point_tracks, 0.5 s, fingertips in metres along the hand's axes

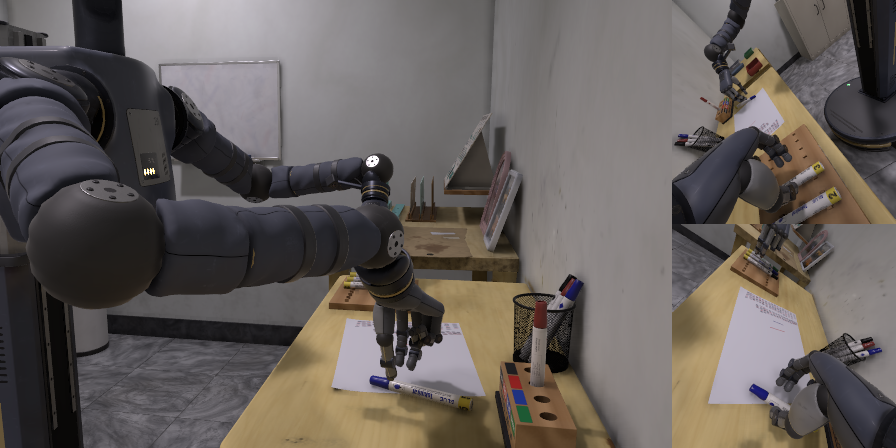R 86 191 768, 1 99 16, 54 -14 83, 28, tips 15 25 124, 24 68 125, 6 68 125, -10 40 66, -21 39 60. L 61 85 1215, 0 99 16, 18 -16 97, 28, tips 15 -26 124, 24 -69 125, 6 -69 125, -10 -40 66, -22 -39 60. Base. Camera 354, 0 -99 -16
0: (398.9, 277.4, 0.748)
1: (389.8, 369.2, 0.748)
2: (405.5, 357.0, 0.788)
3 thumb: (0.015, 0.025, 0.124)
4 index: (0.024, 0.068, 0.125)
5 middle: (0.006, 0.068, 0.125)
6 ring: (-0.010, 0.040, 0.066)
7 little: (-0.021, 0.039, 0.060)
10: (363.7, 207.1, 1.195)
11: (364.9, 259.8, 1.238)
12: (361.9, 264.9, 1.192)
13 thumb: (0.015, -0.026, 0.124)
14 index: (0.024, -0.069, 0.125)
15 middle: (0.006, -0.069, 0.125)
16 ring: (-0.010, -0.040, 0.066)
17 little: (-0.022, -0.039, 0.060)
base: (0.000, 0.000, 0.000)

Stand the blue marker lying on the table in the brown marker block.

0: (397.7, 293.5, 0.752)
1: (388.7, 384.9, 0.752)
2: (404.3, 372.0, 0.792)
6 ring: (-0.010, 0.040, 0.065)
13 thumb: (0.015, -0.025, 0.124)
15 middle: (0.007, -0.069, 0.125)
16 ring: (-0.010, -0.041, 0.065)
17 little: (-0.021, -0.039, 0.060)
